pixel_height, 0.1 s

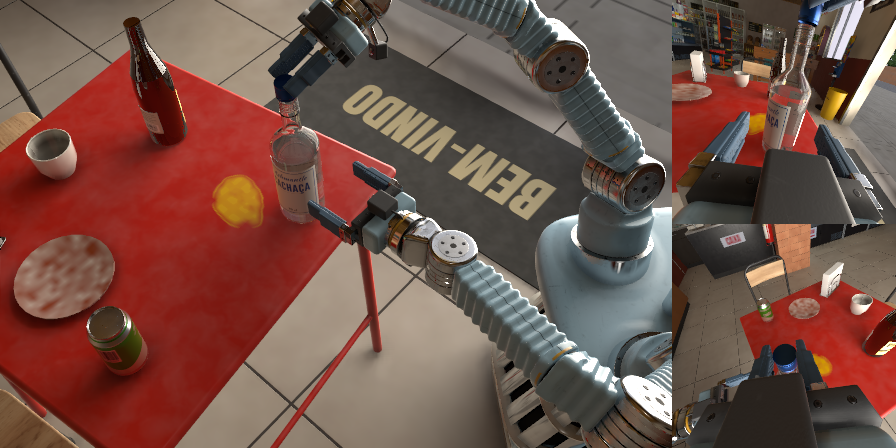R -108 698 791, -73 47 -49, -56 0 83, 34. L -40 862 711, -73 6 68, 68 -2 73, 94. Camera 1000, -4 80 60, 100 5 0

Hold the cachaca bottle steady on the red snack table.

R285078302500500500466 L324181129502502506500
